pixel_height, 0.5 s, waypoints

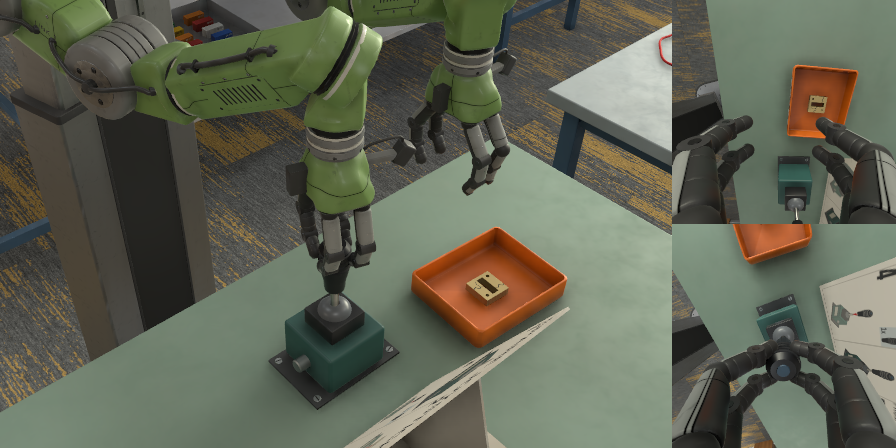R 1 640 689, 0 100 0, 38 0 -92, 12, tips 20 -14 144, 18 14 145, -18 12 144, -18 -14 145. L 159 648 870, 0 100 0, 65 0 -76, 70, tips 19 43 146, 18 -43 146, -18 -43 147, -18 42 146. Base. Camera 827, 0 65 76, 100 0 0

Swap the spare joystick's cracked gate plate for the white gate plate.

R334250189500500500507t500496500i500503500m500504500r500496500 L453163179t500501500i500500500m500499500r500500500 B500500500
